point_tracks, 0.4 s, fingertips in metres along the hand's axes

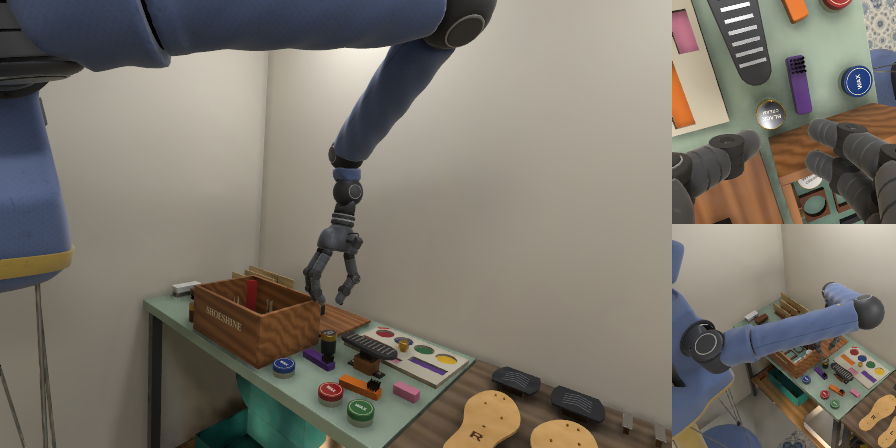R -16 178 882, -18 98 -5, -84 -17 -51, 39, tips 0 -31 177, 15 30 178, -15 30 178. Base. Camera 421, 7 -99 -11
0: (337.1, 246.9, 0.888)
1: (338.5, 295.1, 0.897)
2: (318.4, 293.4, 0.867)
3 thumb: (0.000, -0.031, 0.177)
4 index: (0.015, 0.030, 0.178)
5 middle: (-0.015, 0.030, 0.178)
base: (0.000, 0.000, 0.000)

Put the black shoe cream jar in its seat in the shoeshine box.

0: (342.6, 267.8, 0.889)
1: (340.4, 315.1, 0.905)
2: (320.5, 313.6, 0.862)
3 thumb: (0.000, -0.035, 0.177)
4 index: (0.015, 0.034, 0.178)
5 middle: (-0.015, 0.034, 0.178)
base: (0.000, 0.000, -0.001)
